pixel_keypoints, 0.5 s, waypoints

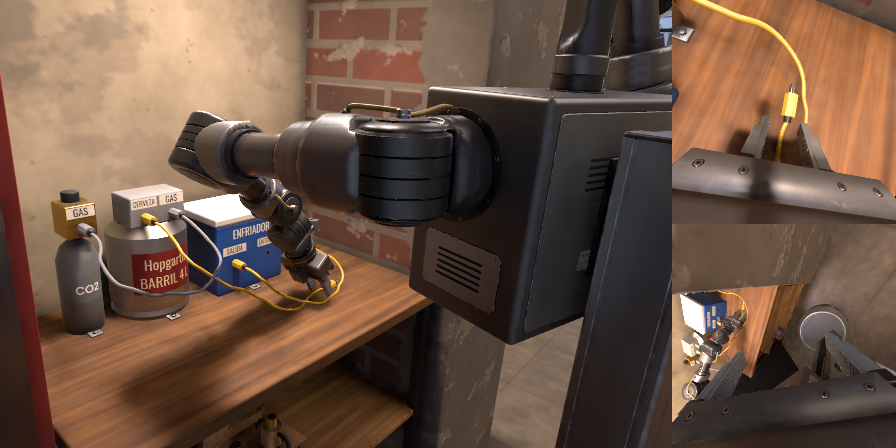R 488 -252 997, -42 84 35, 90 44 3, 110. L -38 150 1209, 29 66 69, 81 21 -54, 39. Camera 534, 5 -95 -31

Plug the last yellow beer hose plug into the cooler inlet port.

R783220500 L475545517502596515480585517
